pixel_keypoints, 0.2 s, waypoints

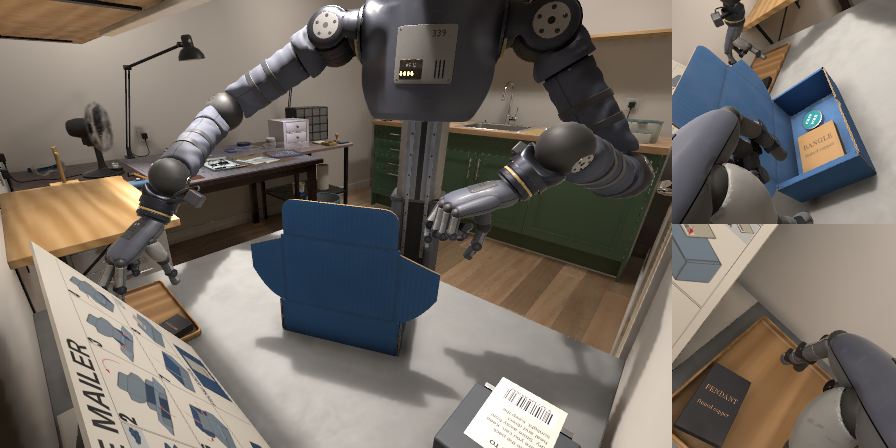R -353 128 619, 6 94 35, -56 32 -76, 96, tips 15 -10 123, 24 101 126, 6 104 125, -10 40 66, -22 39 59. L 195 41 575, -16 90 40, 97 21 -9, 34, tips 15 -13 124, 15 -81 125, 6 -43 74, -10 -40 66, -22 -39 59. Base. Camera 440, 0 -92 -39

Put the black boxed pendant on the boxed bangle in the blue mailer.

R300536478345603484283652477t500500500i500502499m500500500l500500500 L633435500627539500596529500t500500500i500500500m500500500r500500500l501500499 B501500500
